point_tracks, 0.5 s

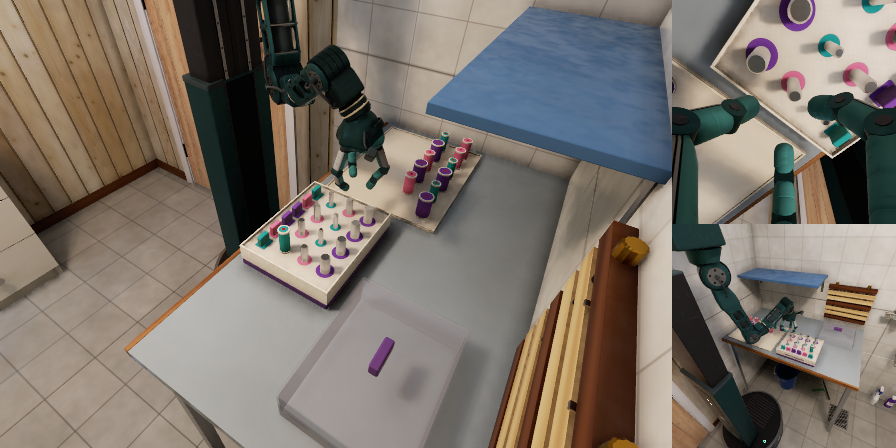R 45 -99 813, -3 74 67, -94 -26 24, 46, tips 0 -31 152, 27 15 152, -27 16 152. Base. Camera 1468, 4 -73 -68
0: (359.5, 129.9, 0.732)
1: (369.3, 182.2, 0.805)
2: (341.5, 175.4, 0.821)
3: (0.000, -0.031, 0.152)
4: (0.027, 0.015, 0.152)
5: (-0.027, 0.016, 0.152)
base: (0.000, 0.000, 0.000)

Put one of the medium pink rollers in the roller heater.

0: (405.3, 116.5, 0.811)
1: (410.8, 163.6, 0.889)
2: (384.1, 160.2, 0.897)
5: (-0.027, 0.015, 0.152)
